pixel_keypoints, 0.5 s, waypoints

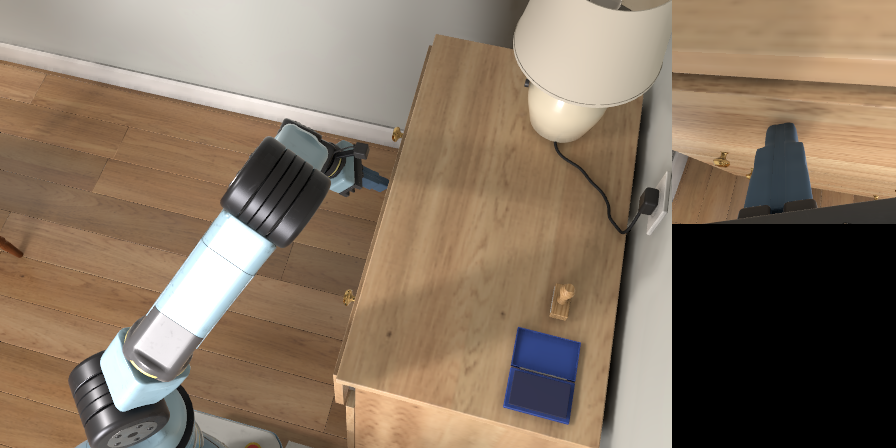R 91 -81 1593, 76 29 58, 2 88 -47, 0. Camera 2261, -2 -47 -88

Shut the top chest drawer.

R513416498556436499557453497
